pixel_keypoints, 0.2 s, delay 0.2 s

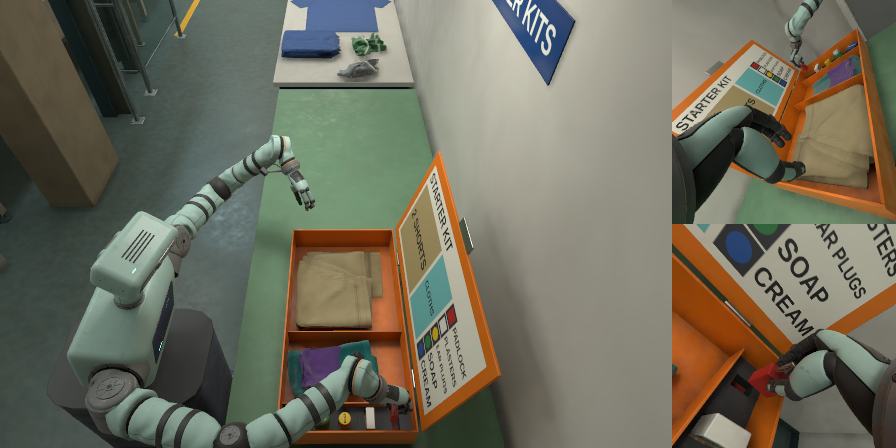R 150 463 1067, 5 73 68, 99 3 -10, 13, tips 12 26 105, 17 50 106, 3 51 105. L -105 -64 1398, 16 80 58, -62 -38 69, 32, tips 13 -17 104, 18 -62 105, 3 -62 105. Base. Camera 1238, 0 -67 -74

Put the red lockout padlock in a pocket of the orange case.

R562748525556779523563780524t503523492i500484493m500494497 L460423500462465502473475498t500500500m500500500 B500500500
